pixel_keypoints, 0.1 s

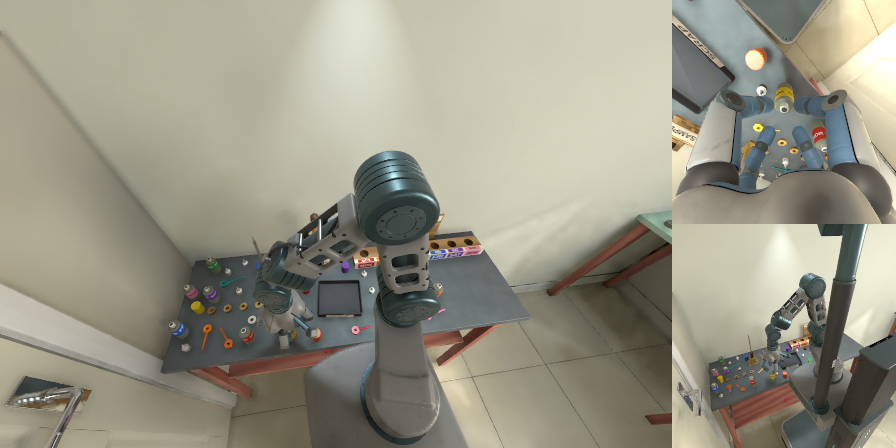R -139 280 664, -6 64 77, -99 6 -13, 43, tips 0 -31 157, 31 0 157, 0 31 157, -31 0 157. Base. Camera 787, 0 -68 -73

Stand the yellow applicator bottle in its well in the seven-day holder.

R445625502463645503438650501t500500500i500500500m500500500r500500500 B500500500
